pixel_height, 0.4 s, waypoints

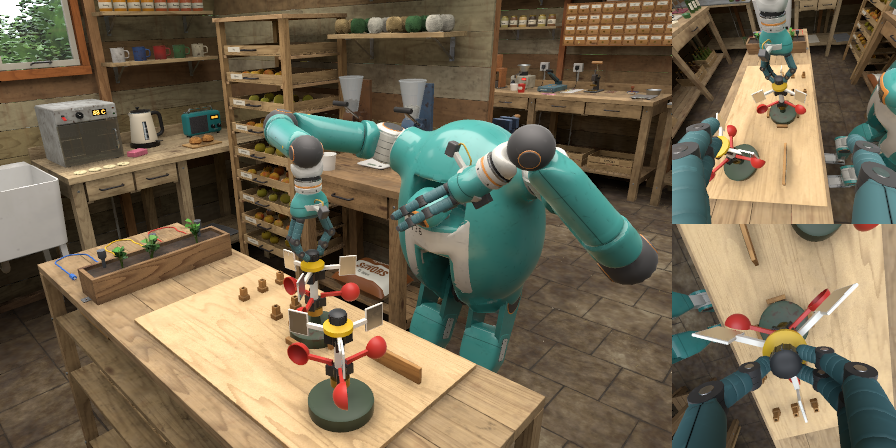R -71 482 1071, 0 100 -2, -86 -1 -51, 23, tips 0 -20 145, 12 20 146, -12 19 147. L 157 332 899, -61 62 49, 69 11 71, 126, tips 0 75 145, 12 -74 147, -12 -74 147. Base. Camera 715, -1 36 93, 100 3 0

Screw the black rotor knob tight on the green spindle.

R312251233500607498485t500512496i500490497m500489496 L424212384500500500500 B500500500
